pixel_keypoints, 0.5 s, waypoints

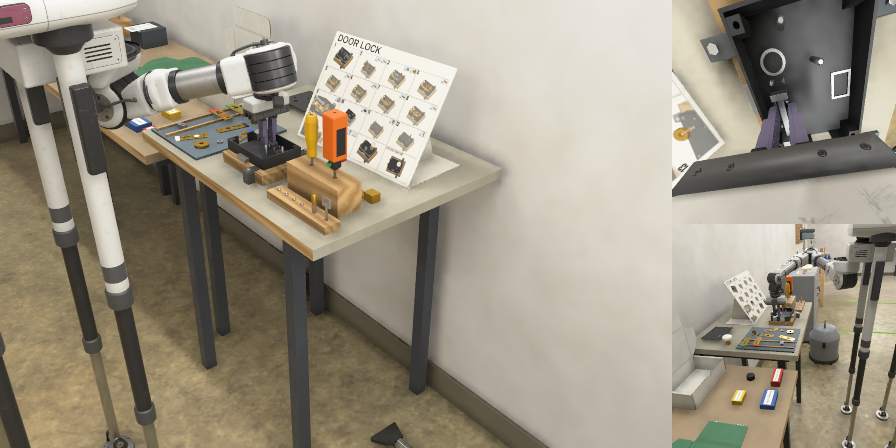R -174 -215 1855, 0 86 51, -78 32 -54, 13. Base. Camera 1691, 0 -86 -51

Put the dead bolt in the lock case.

R437272477447337483429345476 B500500500
